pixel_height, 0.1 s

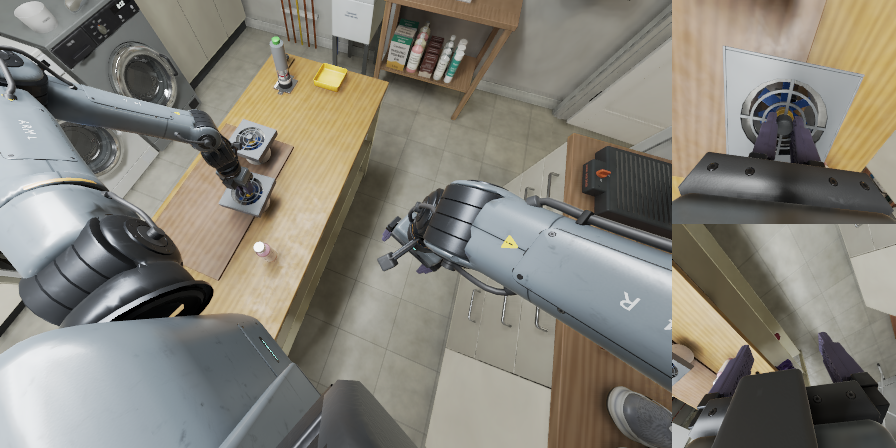R 158 505 116, 0 100 0, 70 0 -72, 94. L -330 730 399, 0 100 0, 96 0 -29, 22. Base. Camera 855, 0 94 34, 100 0 0

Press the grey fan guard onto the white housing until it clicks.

R404250350 L245188123500500500523 B500500500
